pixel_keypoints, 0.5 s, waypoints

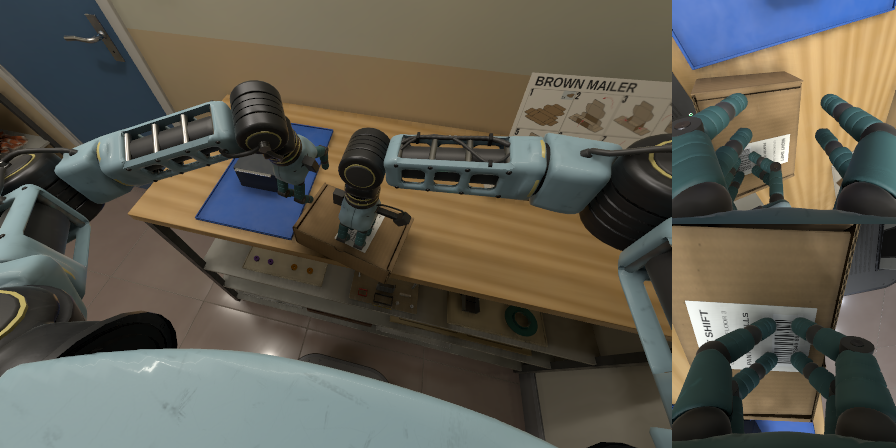R 47 21 557, 2 52 86, -43 78 -46, 12, tips 19 -14 131, 19 14 131, -19 14 131, -19 -14 131. L -57 -97 543, 19 18 97, 41 -91 8, 63, tips 19 40 131, 19 -40 131, -19 -39 131, -19 39 131. Base. Head 14 57. Camera 1427, 0 -54 -84

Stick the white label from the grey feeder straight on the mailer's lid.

R555443427549483453540516429t500486500i500513500m500514500r500486500 L452394500481403501463459500t500500500i500500500m500500500r500500500 B500500500
